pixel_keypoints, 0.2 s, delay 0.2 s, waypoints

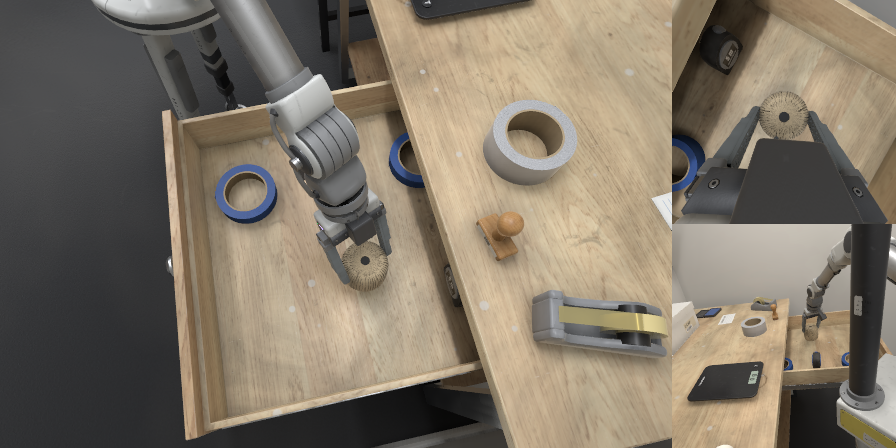R 45 58 640, 24 61 76, -82 54 -17, 69. Camera 716, -3 -35 -94

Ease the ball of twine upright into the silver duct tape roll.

R509444414549506426504550428
